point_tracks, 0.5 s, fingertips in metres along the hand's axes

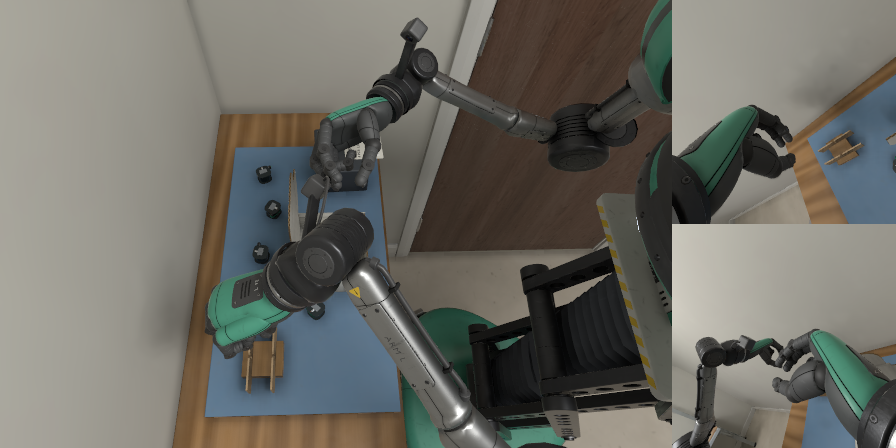R 16 -61 566, 1 91 -42, -100 0 -3, 16, tips 15 31 124, 24 62 125, 6 62 125, -10 40 66, -22 39 60. L -107 135 551, -1 64 77, 100 -2 3, 16, tips 15 -31 125, 24 -62 125, 7 -62 125, -10 -40 66, -22 -39 60. Base. Camera 799, 1 -50 -87
0: (345.1, 103.4, 0.617)
1: (361.1, 176.0, 0.566)
2: (333.6, 176.0, 0.565)
3 thumb: (0.015, 0.031, 0.124)
4 index: (0.024, 0.062, 0.125)
5 middle: (0.006, 0.062, 0.125)
6 ring: (-0.010, 0.040, 0.066)
7 little: (-0.022, 0.039, 0.060)
10: (235.7, 277.5, 0.459)
11: (265.4, 328.8, 0.552)
12: (237.0, 329.5, 0.551)
13 thumb: (0.015, -0.031, 0.125)
14 index: (0.024, -0.062, 0.125)
15 middle: (0.007, -0.062, 0.125)
16 ring: (-0.010, -0.040, 0.066)
17 little: (-0.022, -0.039, 0.060)
base: (0.000, 0.000, 0.000)

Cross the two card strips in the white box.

0: (343.9, 130.9, 0.666)
1: (358.5, 199.8, 0.616)
2: (333.3, 199.9, 0.615)
7 little: (-0.021, 0.039, 0.060)
10: (245.3, 295.8, 0.509)
11: (271.3, 340.1, 0.601)
12: (245.3, 340.8, 0.600)
13 thumb: (0.015, -0.031, 0.124)
14 index: (0.024, -0.063, 0.125)
15 middle: (0.007, -0.063, 0.125)
16 ring: (-0.010, -0.040, 0.067)
17 little: (-0.021, -0.039, 0.060)
